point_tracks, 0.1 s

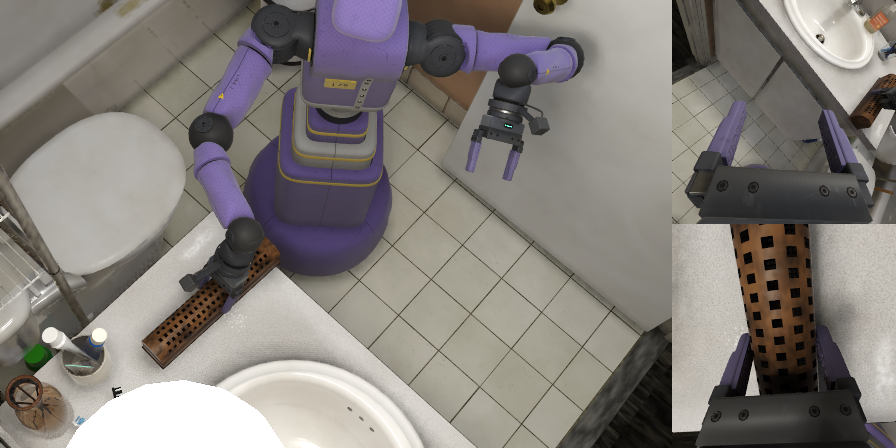R -227 133 1603, -39 64 67, -72 -66 21, 56. L 276 -98 1529, -24 96 16, -91 -17 -37, 68. Camera 1589, 11 -38 -92
0: (233.8, 254.7, 1.523)
1: (228.1, 307.6, 1.595)
2: (200.2, 280.3, 1.611)
10: (507.4, 103.0, 1.510)
11: (467.9, 163.7, 1.513)
12: (509.5, 173.3, 1.546)

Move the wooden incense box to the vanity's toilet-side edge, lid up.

0: (233.6, 254.6, 1.522)
1: (226.3, 305.8, 1.595)
2: (202.0, 282.1, 1.609)
10: (507.4, 103.0, 1.510)
11: (467.9, 163.7, 1.513)
12: (509.5, 173.4, 1.546)
